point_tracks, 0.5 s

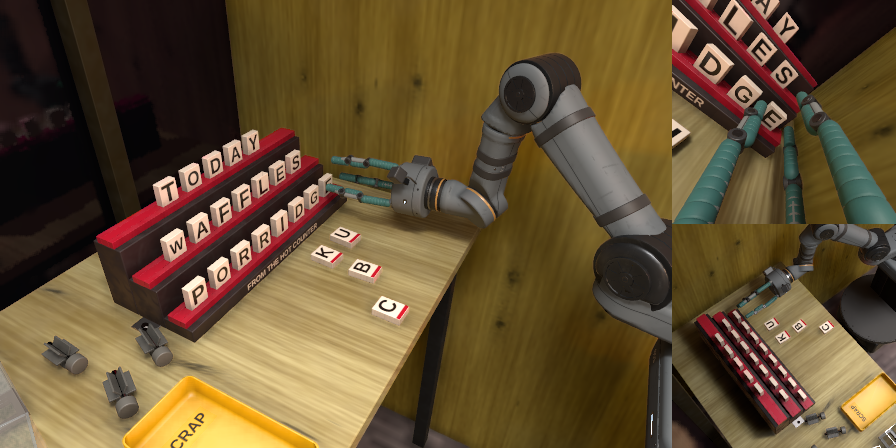R 7 -102 1022, -87 -21 45, -6 -85 -52, 50. Base. Camera 571, 0 -83 -55
0: (391.2, 184.6, 0.969)
1: (339.2, 189.3, 1.041)
2: (337.4, 158.9, 1.004)
base: (0.000, 0.000, 0.000)

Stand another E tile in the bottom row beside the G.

0: (412.5, 151.4, 0.882)
1: (356.5, 169.3, 0.956)
2: (350.0, 135.0, 0.925)
